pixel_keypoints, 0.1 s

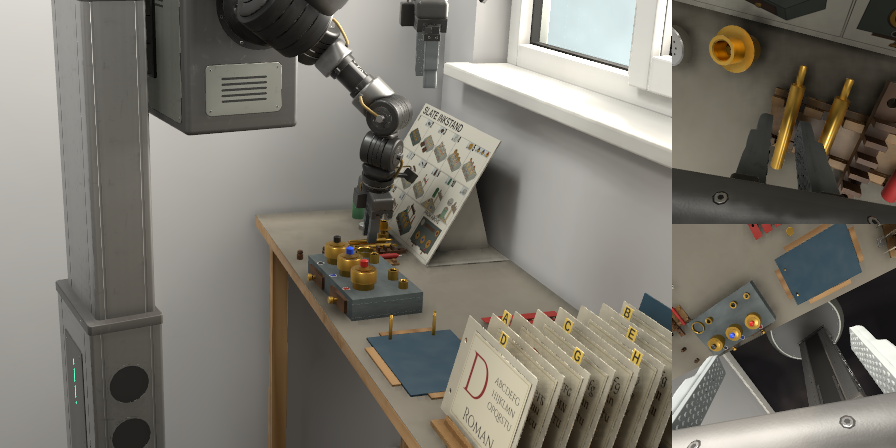R 145 -242 1582, -2 95 30, 2 31 -95, 110. L 74 22 2150, -10 84 53, 27 54 -80, 21. Base. Camera 701, 3 -95 -30

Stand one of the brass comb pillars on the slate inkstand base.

R592163500 L539450501535528501530512501 B500500500
